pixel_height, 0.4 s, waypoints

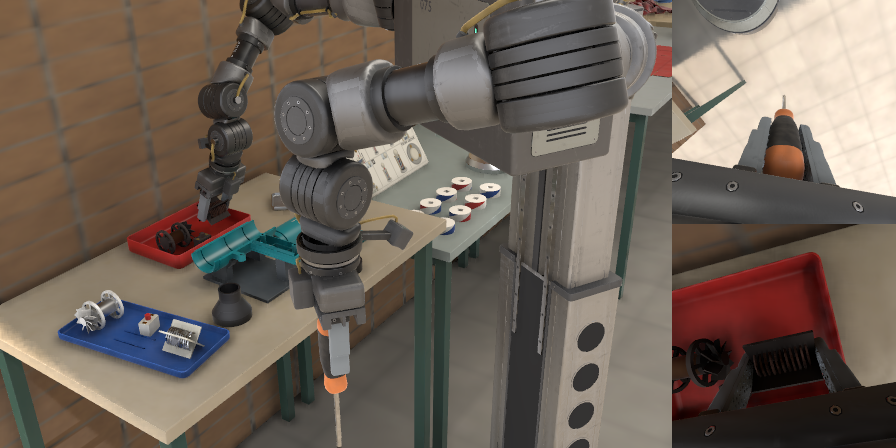R -315 731 1593, -31 92 23, 60 0 80, 62. L -23 518 718, 0 100 1, 23 1 -97, 29. Base. Camera 791, -2 44 90, 100 4 0

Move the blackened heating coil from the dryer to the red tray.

R213221028502500502495 L335353273500500500471 B500500500
